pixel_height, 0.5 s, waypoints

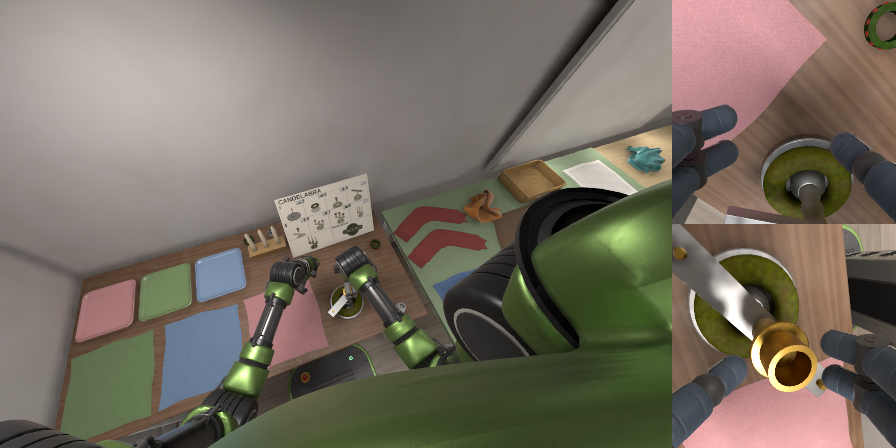R 46 889 278, 7 95 -31, 19 -31 -93, 44, tips 0 -31 146, 12 30 146, -12 30 146. L -105 905 311, 0 100 0, 54 0 84, 55, tips 0 37 145, 12 -36 146, -12 -35 146. Base. Head -20 58. Camera 1073, 0 85 53, 100 0 0

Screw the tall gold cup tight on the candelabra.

R348287183500500500490t500505500i500495500m500496500 L307279167500500500501t500500500i500500500m500500500 B500500500 E499500
